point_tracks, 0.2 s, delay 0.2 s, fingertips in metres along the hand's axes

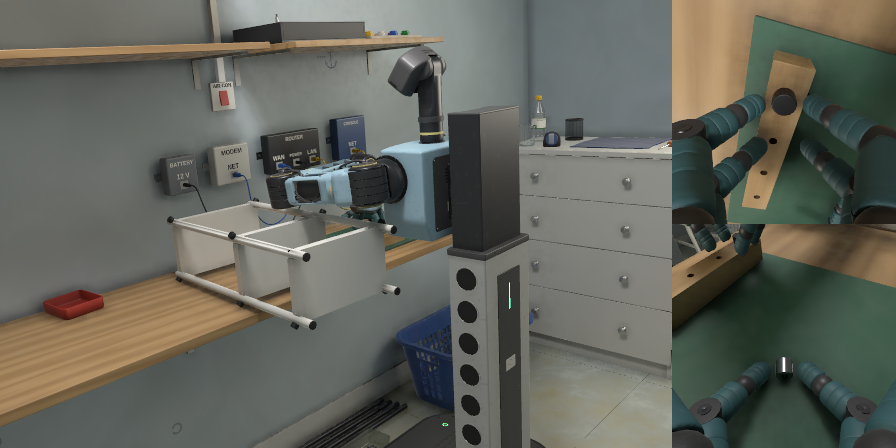R 92 12 2123, -22 62 -75, -96 1 29, 112, tips 18 -92 115, 19 92 115, -19 18 131, -19 -18 131. L 107 32 1949, 12 95 30, -85 -6 53, 26, tips 19 21 131, 19 -21 131, -19 -21 131, -19 21 131. Base. Camera 1346, -8 -97 -23
0: (369.0, 205.1, 2.214)
1: (381.6, 226.4, 2.104)
2: (343.6, 226.6, 2.142)
3 thumb: (0.018, -0.092, 0.115)
4 index: (0.019, 0.092, 0.115)
5 middle: (-0.019, 0.018, 0.131)
6 ring: (-0.019, -0.018, 0.131)
10: (365.5, 196.1, 1.913)
11: (363.2, 233.0, 1.961)
12: (376.1, 234.0, 1.937)
13 thumb: (0.019, 0.021, 0.131)
14 index: (0.019, -0.021, 0.131)
15 middle: (-0.019, -0.021, 0.131)
16 ring: (-0.019, 0.021, 0.131)
base: (0.000, 0.000, 0.000)

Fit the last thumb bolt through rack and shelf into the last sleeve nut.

0: (368.9, 205.3, 2.214)
1: (381.6, 226.6, 2.104)
2: (343.5, 226.8, 2.143)
10: (365.5, 196.5, 1.913)
11: (364.7, 233.5, 1.958)
12: (374.6, 234.2, 1.940)
13 thumb: (0.019, 0.015, 0.131)
14 index: (0.019, -0.016, 0.131)
15 middle: (-0.019, -0.016, 0.131)
16 ring: (-0.019, 0.015, 0.131)
